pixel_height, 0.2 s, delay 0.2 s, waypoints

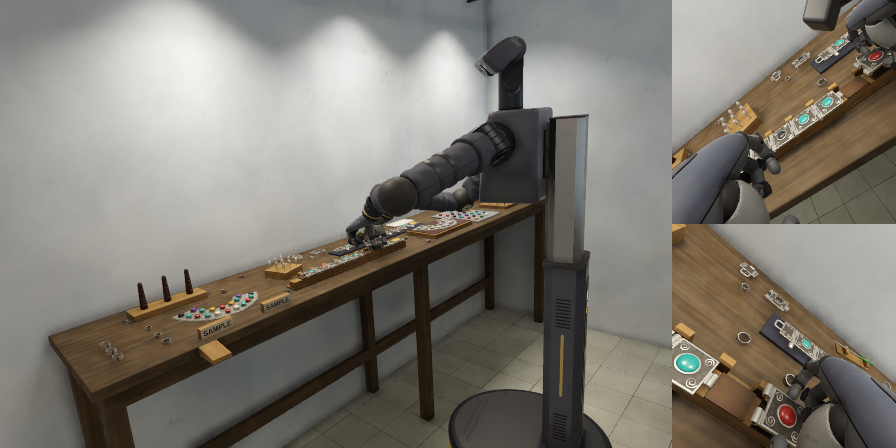R 114 474 1672, 0 100 0, -69 0 73, 23, tips 16 21 106, 17 73 107, 7 45 63, -10 43 56, -22 42 51. L 58 413 1417, 0 100 0, 71 0 -70, 28, tips 16 -17 107, 17 -77 108, 6 -44 74, -10 -40 66, -21 -39 60. Base. Camera 521, -2 22 98, 100 9 0

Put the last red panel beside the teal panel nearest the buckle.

R375246040500500500485t501505499i501495498m500500500r500500500l501499500 L363249108500501501501t500500500i500500500m500500500l500500500 B500500499
